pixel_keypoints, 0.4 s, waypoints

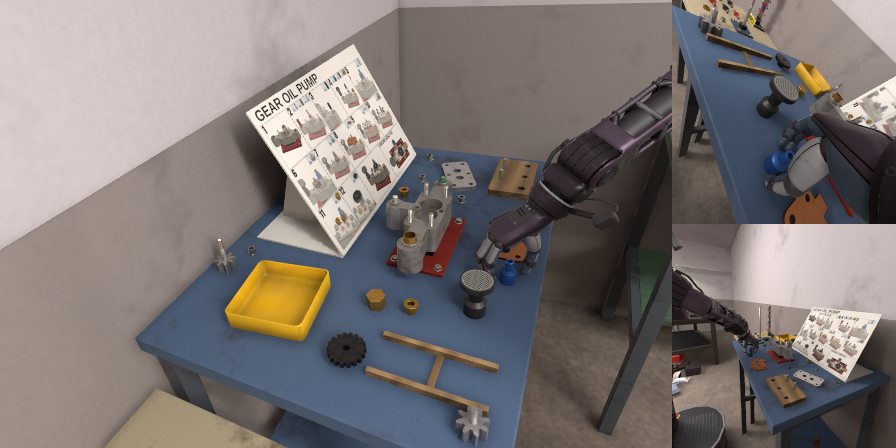R 274 75 715, 10 82 57, -99 12 0, 40, tips 12 13 104, 20 66 105, 5 66 105, -8 34 56, -18 33 50. Base. Camera 518, -10 -82 -57

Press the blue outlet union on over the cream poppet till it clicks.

R679478502686568502653574502t500505500i500495500m500495500r500500500l500500500 B500500500
